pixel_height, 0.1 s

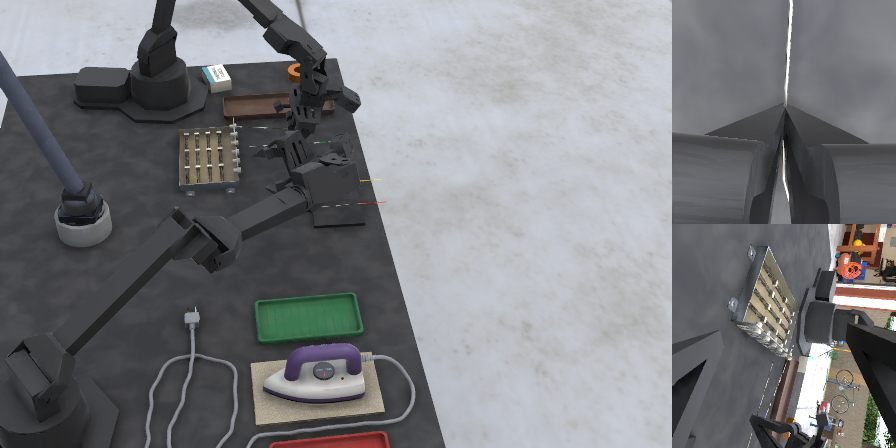R -113 998 1335, -72 39 58, -33 -92 20, 66. L -68 1088 1552, -18 98 -3, -12 1 99, 0. Camera 1122, 1 64 76, 100 -2 0

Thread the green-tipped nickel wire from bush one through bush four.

R265169124500500500500 L293139033500500499500
